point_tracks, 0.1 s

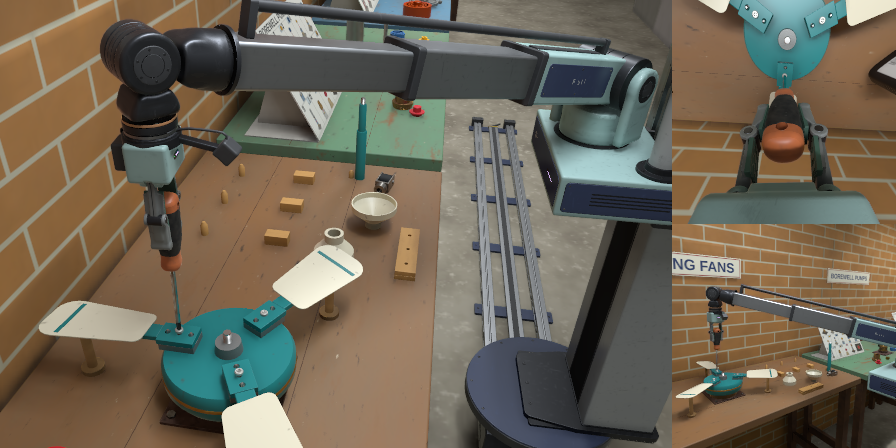R -222 6 805, -2 84 54, -6 54 -84, 34. Base. Camera 1601, 2 -84 -54
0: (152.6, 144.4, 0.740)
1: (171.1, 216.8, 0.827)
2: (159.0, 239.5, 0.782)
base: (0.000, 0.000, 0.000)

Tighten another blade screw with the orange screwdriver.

0: (152.6, 145.9, 0.739)
1: (179.3, 222.0, 0.819)
2: (152.0, 236.9, 0.788)
